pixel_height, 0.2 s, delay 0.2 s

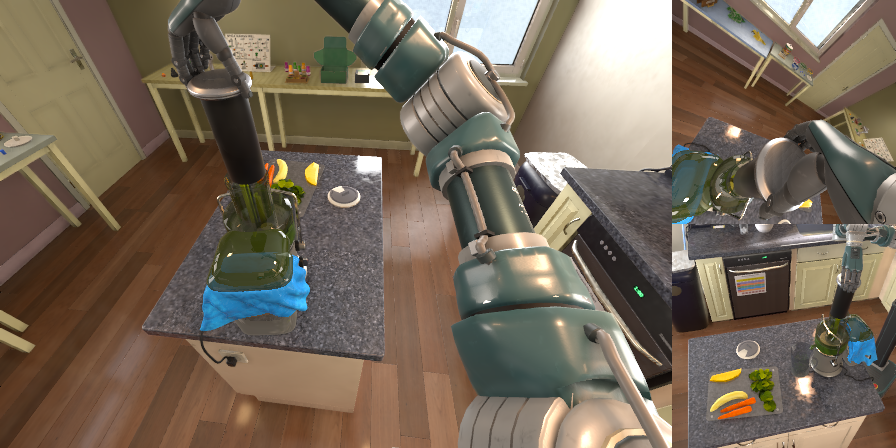R -195 152 468, 4 100 4, -93 2 37, 89, tips 15 -10 124, 21 94 125, 4 94 126, -12 93 122, -28 99 105. Base. Head -28 45. Camera 724, 0 71 71, 100 0 0

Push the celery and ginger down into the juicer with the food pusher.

R215083574497499501485t497549501i499470499m501486500r501492501 B500500500
